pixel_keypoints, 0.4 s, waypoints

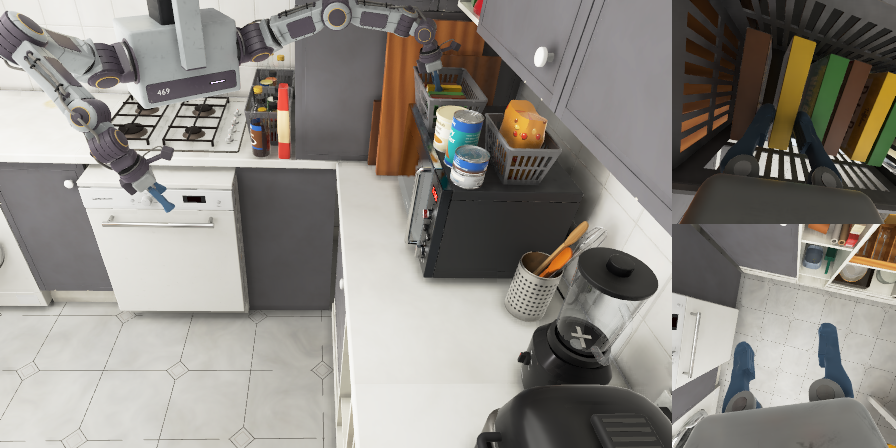R -410 -63 1123, 40 58 71, 48 53 -70, 72. L 325 -445 1513, 32 75 58, 3 61 -79, 20. Base. Camera 957, 5 -79 -61

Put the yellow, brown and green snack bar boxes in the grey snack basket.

L591244504600299509598295499 B500500500
